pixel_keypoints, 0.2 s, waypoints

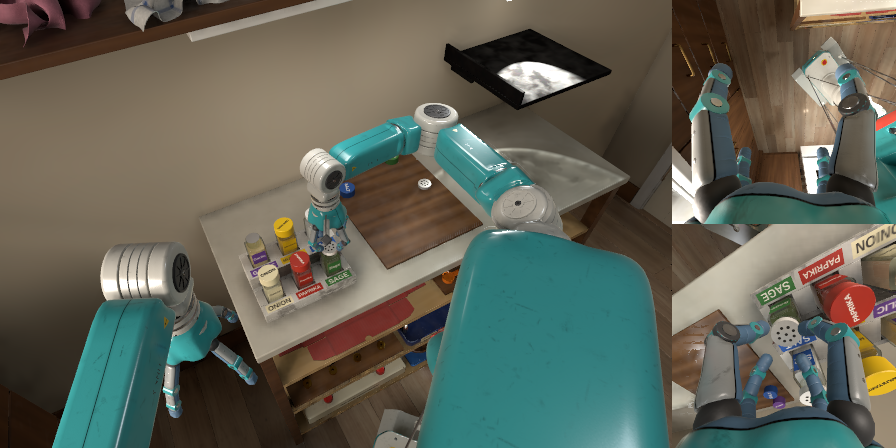R -14 36 985, 5 65 75, -71 -50 49, 46, tips 0 -30 123, 29 0 123, 0 29 123, -29 0 123. L -186 194 604, 5 66 75, 36 -71 60, 126, tips 0 73 123, 73 0 123, 0 -73 123, -73 0 123. Base. Camera 1659, -5 -66 -75

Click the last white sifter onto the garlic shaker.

R494447485509515484487490489t500498500i503500500m500502500r497500500 L342639500 B500500500
